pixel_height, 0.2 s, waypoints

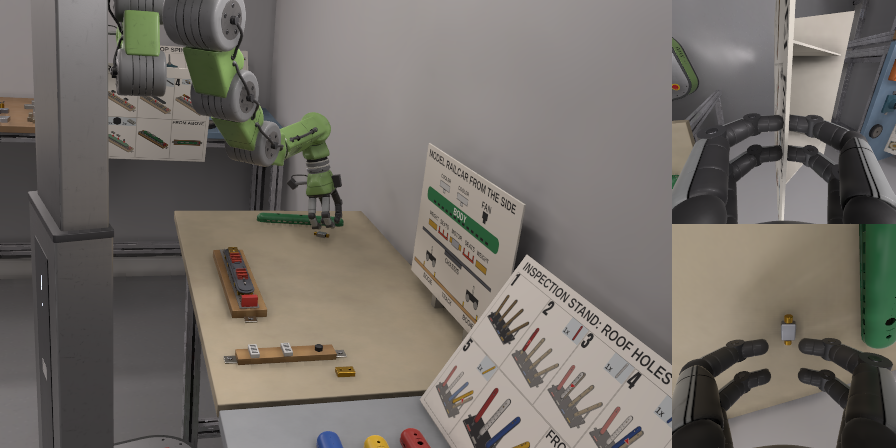R 42 649 1833, 25 97 -8, 28 0 96, 29, tips 18 -22 131, 18 22 131, -18 23 131, -18 -23 131. L -555 353 2135, -10 94 32, -28 -34 90, 0, tips 19 6 130, 18 -8 129, -18 -8 129, -18 6 130. Base. Camera 681, 3 33 94, 100 -9 0

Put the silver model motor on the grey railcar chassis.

R329227029501502500500t500500500i500501500m500500500r500500500 L127072330501500500500t500484488i499528472m500527473r500474478 B500500500
